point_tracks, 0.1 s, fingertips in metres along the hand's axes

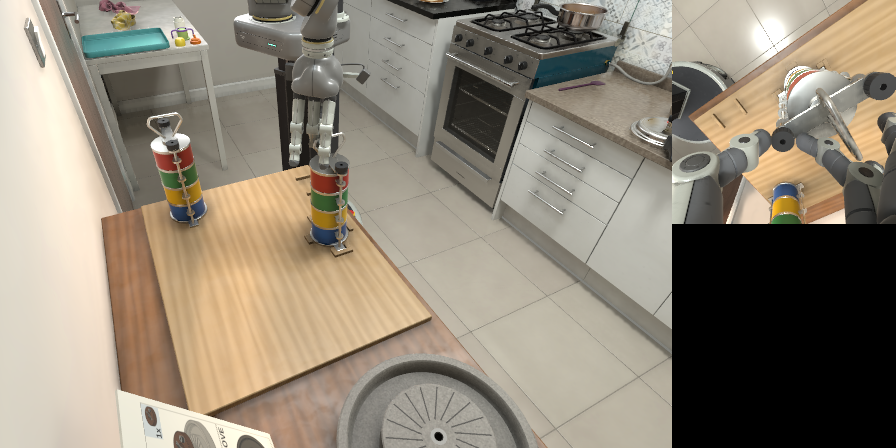R -37 -192 921, -1 77 64, -16 63 -76, 26, tips 0 -26 175, 30 105 171, 0 24 177, -30 104 173. Base. Camera 701, 1 -77 -64
0: (317.2, 80.7, 0.844)
1: (319.9, 129.9, 0.938)
2: (315.8, 140.0, 0.903)
3 thumb: (0.000, -0.026, 0.175)
4 index: (0.030, 0.105, 0.171)
5 middle: (0.000, 0.024, 0.177)
6 ring: (-0.030, 0.104, 0.173)
base: (0.000, 0.000, 0.000)

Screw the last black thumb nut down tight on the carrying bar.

0: (317.4, 80.6, 0.843)
1: (319.3, 131.3, 0.933)
2: (317.0, 138.3, 0.908)
3 thumb: (0.000, -0.019, 0.173)
4 index: (0.030, 0.118, 0.162)
5 middle: (0.000, 0.012, 0.174)
6 ring: (-0.030, 0.121, 0.160)
